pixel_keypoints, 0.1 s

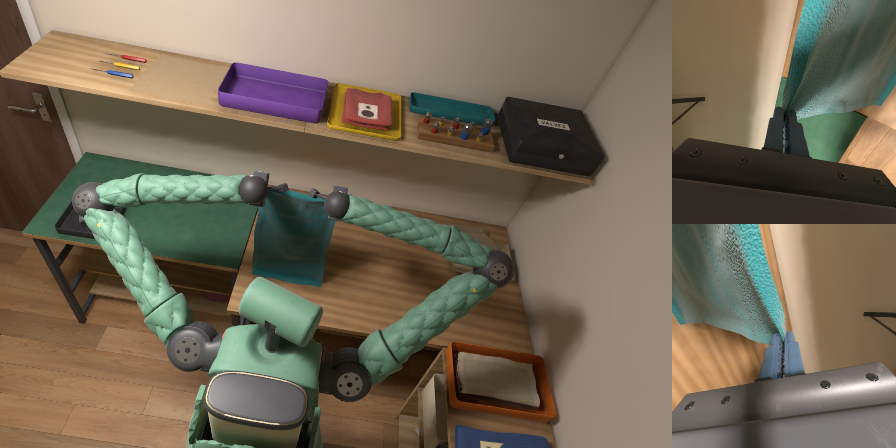R 4 -79 1547, -2 -10 99, 17 -98 -10, 4. L -253 -124 1536, -2 -10 100, -18 98 9, 4. Base. Camera 1547, 15 -67 -73

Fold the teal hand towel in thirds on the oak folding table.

R501463512501463511501457512 L423442513427444511429438512 B500500500
